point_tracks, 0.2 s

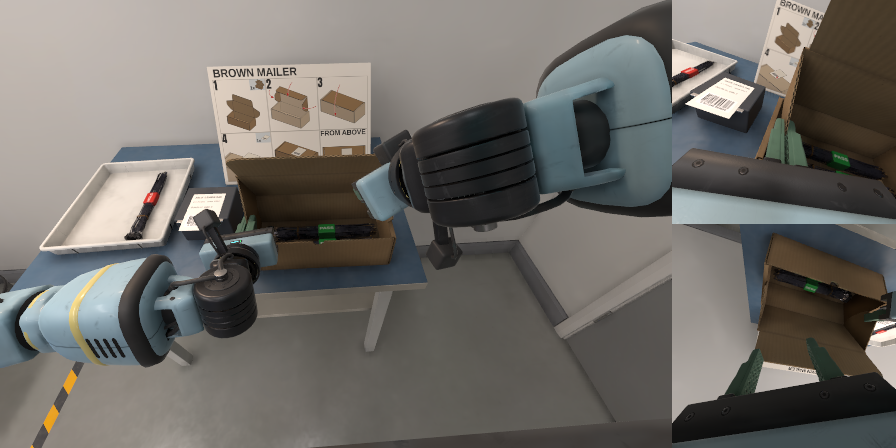R 66 -63 397, -14 -11 98, -85 52 -6, 61. L -168 -3 539, -13 -49 86, 99 -16 6, 2. Base. Camera 526, 0 -66 -75
0: (416.9, 173.5, 0.279)
1: (404.7, 164.7, 0.400)
2: (357.1, 193.4, 0.395)
10: (238.1, 258.5, 0.436)
11: (254.3, 220.8, 0.540)
12: (242.9, 222.6, 0.539)
base: (0.000, 0.000, 0.000)

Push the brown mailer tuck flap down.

0: (406.7, 135.6, 0.261)
1: (394.7, 139.2, 0.384)
2: (346.6, 179.2, 0.376)
10: (238.5, 258.6, 0.436)
11: (254.0, 221.1, 0.541)
12: (243.6, 222.8, 0.539)
